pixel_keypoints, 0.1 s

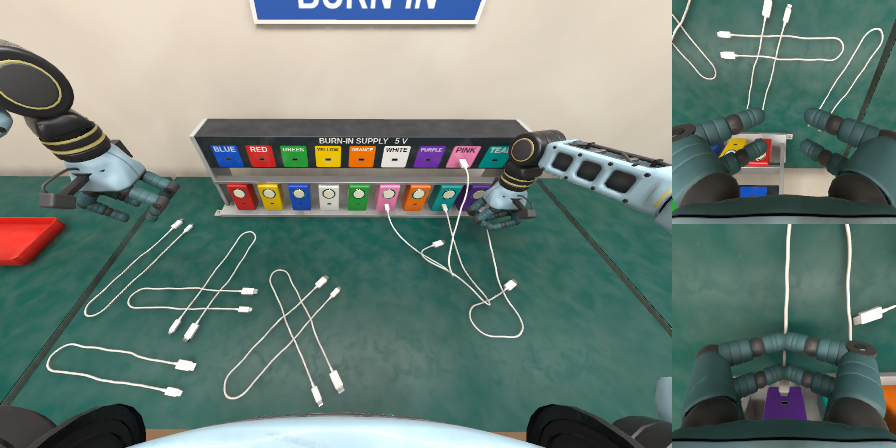R 403 8 602, 0 73 68, -100 -1 2, 0, tips 19 -4 108, 19 5 108, -19 5 108, -19 -6 108. L -345 -16 413, 0 64 77, -100 0 0, 33, tips 19 25 110, 19 -25 110, -19 -25 110, -19 25 110. Base. Head 0 50. Camera 520, 0 -64 -77

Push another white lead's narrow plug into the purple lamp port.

R664446541645499537639499537t500511491i500483484m500483483r500517484 L260402499297485499329485499t500500500i500500500m500500500r500500500 B500500500 E500500
